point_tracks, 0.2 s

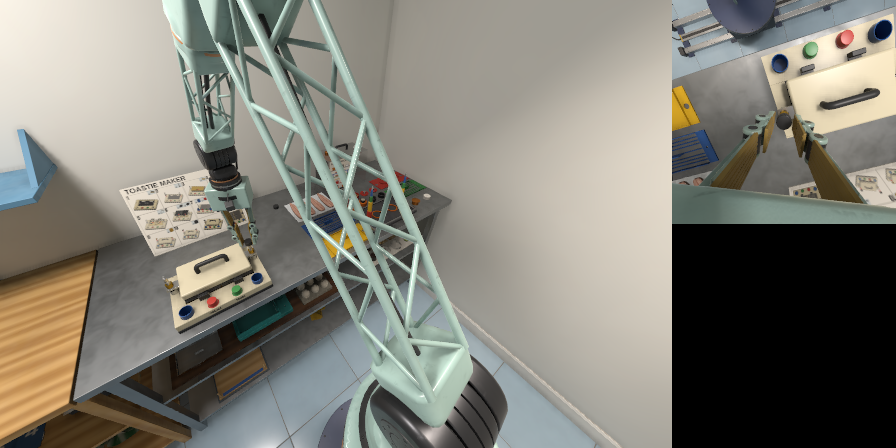R -337 55 848, 0 76 65, -98 11 -13, 36. Base. Camera 743, 0 -76 -64
0: (237.0, 212.4, 0.770)
1: (253.7, 236.6, 0.852)
2: (238.4, 238.4, 0.844)
base: (0.000, 0.000, 0.000)

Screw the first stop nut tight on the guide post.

0: (237.1, 212.4, 0.771)
1: (252.0, 235.8, 0.856)
2: (240.1, 239.4, 0.841)
